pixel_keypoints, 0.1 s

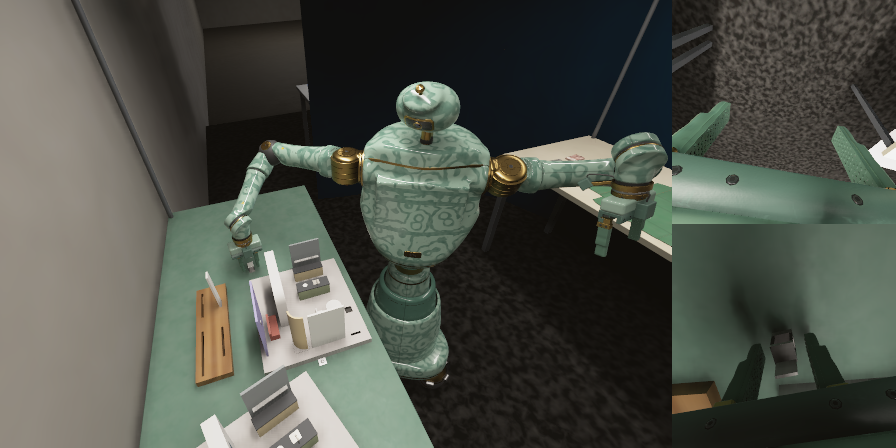R -325 157 1248, 4 79 62, 90 -30 32, 44. L 663 44 772, 15 90 41, 91 -29 30, 110. Base. Camera 908, -5 -79 -62

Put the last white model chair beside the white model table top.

R407525500406564500422556500 L790455500 B500500500
